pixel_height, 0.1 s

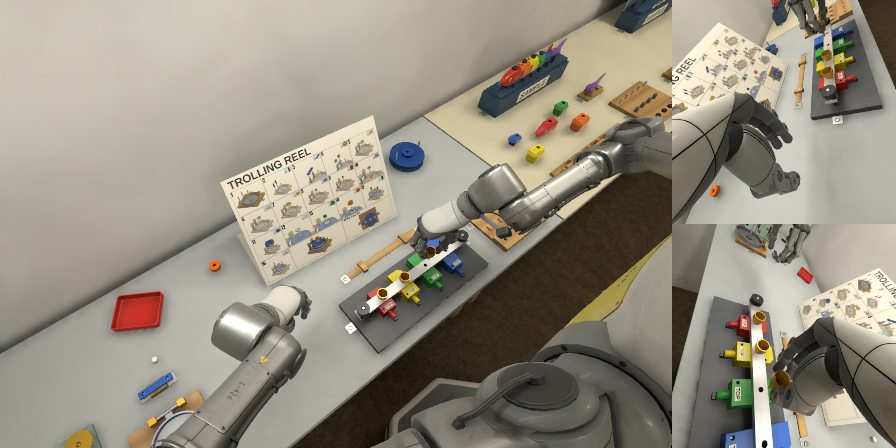R 222 835 519, 0 100 1, -99 0 -11, 18, tips 16 32 134, 26 67 135, 7 66 135, -11 47 61. L -93 821 328, 0 100 0, -39 0 -92, 40, tips 14 -22 134, 26 -78 136, 7 -79 135, -11 -43 71. Base. Camera 952, 0 81 58, 100 1 0

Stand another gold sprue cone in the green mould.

R427255098499498500485t500514496i499495499m500493497r500499500 L293323131500500500501t500500500i500500500m500500500r500500500 B500500500
